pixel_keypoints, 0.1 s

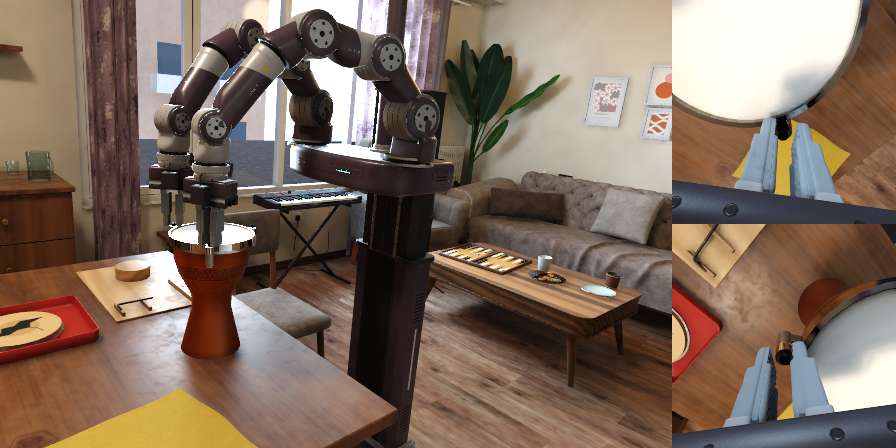R -372 -10 1091, -8 97 23, 99 5 11, 18. L -254 30 961, -8 96 25, 94 15 -29, 17. Base. Camera 575, 8 -97 -24

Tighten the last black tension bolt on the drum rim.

R338414500329493492346492507 L375433501383521510364521492 B500500500
